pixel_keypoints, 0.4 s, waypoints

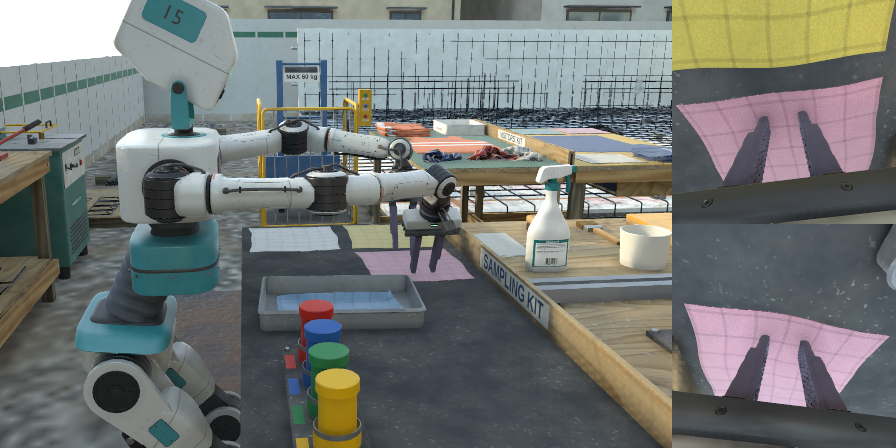R 213 103 1759, -6 77 64, -99 4 -14, 37. L 185 58 1952, 3 100 1, 99 -3 13, 36. Base. Camera 558, 0 -97 -24

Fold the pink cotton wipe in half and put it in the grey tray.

R592513502596568502574568502 L565469501 B500500500
